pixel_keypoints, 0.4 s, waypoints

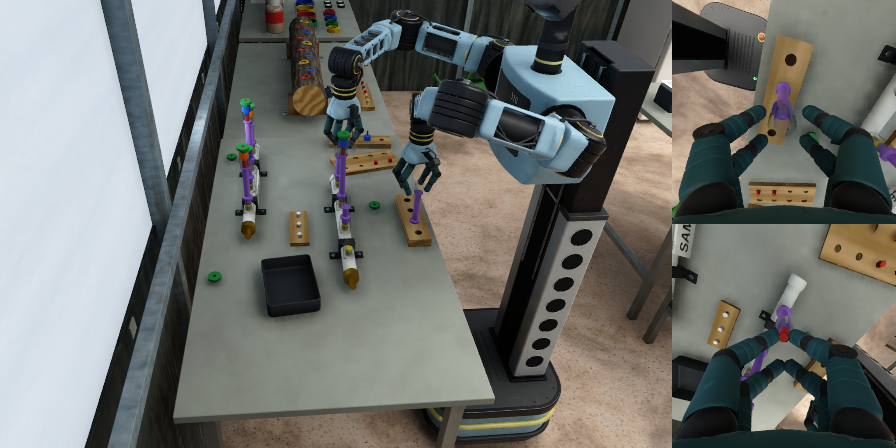R 19 -219 1449, -2 80 61, 82 -34 46, 7, tips 19 -12 130, 19 12 131, -19 7 129, -19 -6 129. L 208 -101 1419, -2 80 60, -94 19 -28, 37, tips 19 27 131, 19 -26 131, -19 -26 131, -19 26 131. Base. Camera 904, 2 -79 -61

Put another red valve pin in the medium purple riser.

R507317501501382500511376502t500496500i500503500m500503500r500497500 L583392509573453512582449506t500484500i500515500m500515500r500487500
